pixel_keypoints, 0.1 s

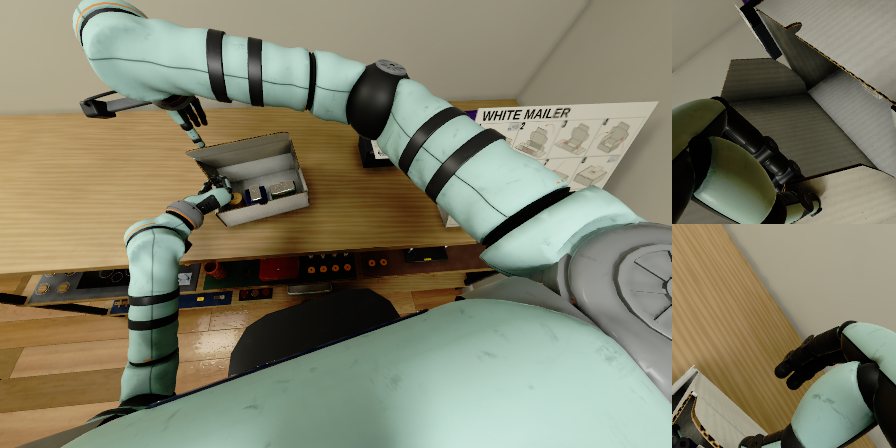R -269 -182 440, -2 47 88, -31 -84 44, 50, tips 13 8 104, 17 71 105, 4 71 105. L -279 -105 532, -31 -70 64, -95 27 -16, 0, tips 15 -21 104, 16 -31 101, 4 -30 100. Base. Head -17 58. Camera 1413, 2 -47 -88

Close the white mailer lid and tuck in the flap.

R327280514368393511366357510t500499500m500499500 L382483502379434501388431501t497469488i497517487m501507494 B500500500
